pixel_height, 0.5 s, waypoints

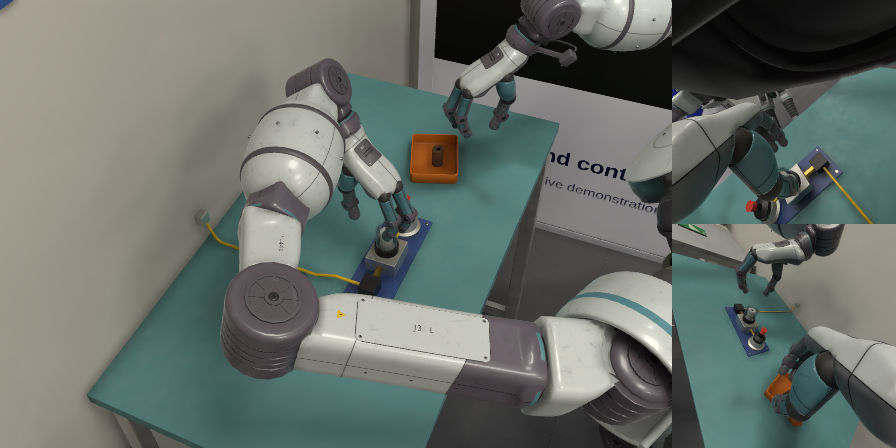R 228 969 1150, 0 100 0, -98 0 -19, 36, tips 21 30 153, 30 86 154, 5 86 154. L 10 979 916, 0 100 1, -80 0 60, 56, tips 22 -20 153, 30 -96 154, 6 -97 154. Camera 1133, -4 73 68, 100 5 0

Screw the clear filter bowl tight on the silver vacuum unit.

R479124164500500500499t500501500i500499500m500500500 L341240185499500500501t500500500i500500500m500500500
